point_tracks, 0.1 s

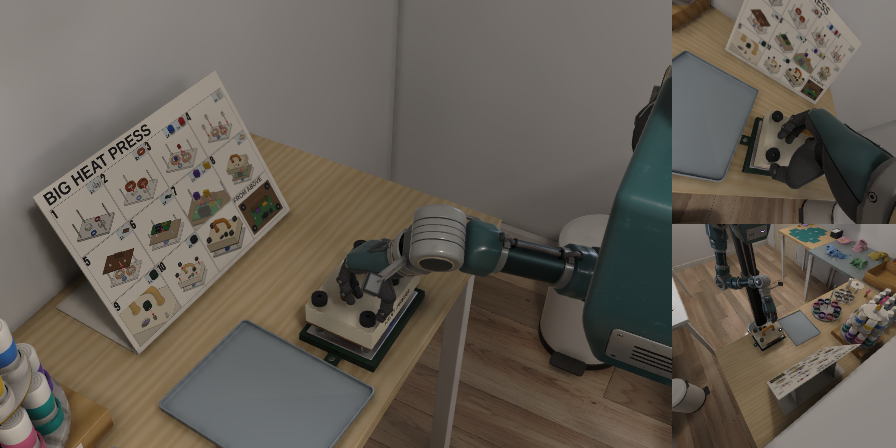R 48 120 1219, 0 74 67, -69 -48 54, 40, tips 15 19 124, 24 74 125, 6 75 125, -10 41 61, -22 40 55. Base. Camera 1024, -1 -75 -66
0: (368.9, 245.2, 1.139)
1: (381.2, 314.1, 1.203)
2: (352.5, 292.7, 1.235)
3: (0.015, 0.019, 0.124)
4: (0.024, 0.074, 0.125)
5: (0.006, 0.075, 0.125)
6: (-0.010, 0.041, 0.061)
7: (-0.022, 0.040, 0.055)
base: (0.000, 0.000, 0.000)

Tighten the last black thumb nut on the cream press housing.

0: (370.0, 217.7, 1.104)
1: (382.8, 290.1, 1.168)
2: (353.3, 268.9, 1.200)
6: (-0.010, 0.041, 0.063)
7: (-0.022, 0.040, 0.057)
